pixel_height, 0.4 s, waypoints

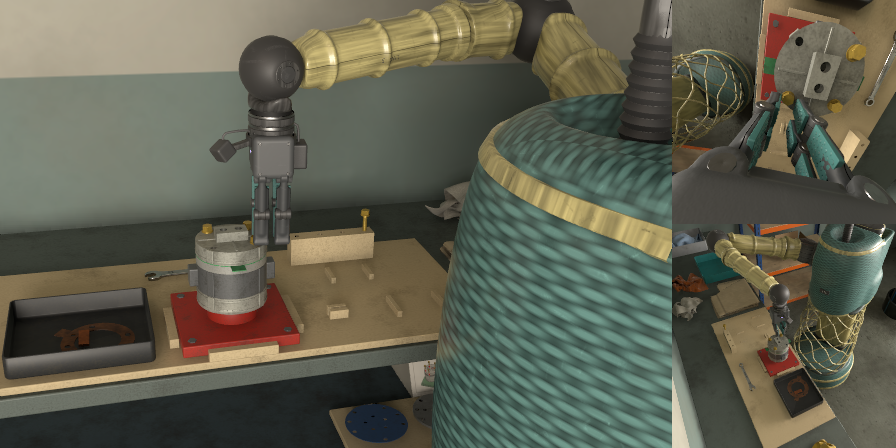R -79 462 1083, 0 100 0, -18 0 98, 19. Base. Camera 642, 1 38 92, 100 -3 0

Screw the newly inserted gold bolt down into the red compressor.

R269230180500551500488 B500500500
